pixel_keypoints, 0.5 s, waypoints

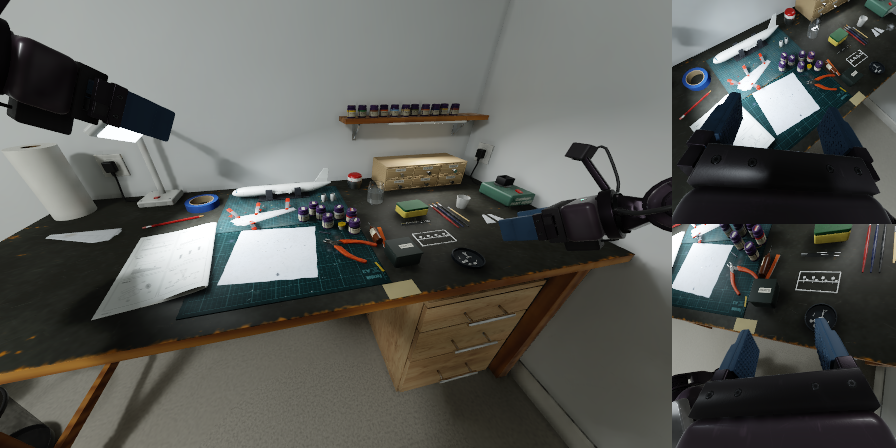R 335 2 410, -49 14 86, 83 -20 51, 70. L -262 -145 296, 39 2 92, 85 38 -36, 94. Camera 387, 0 -85 -52

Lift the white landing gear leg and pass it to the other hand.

R674474887618505866649500777 L136235501
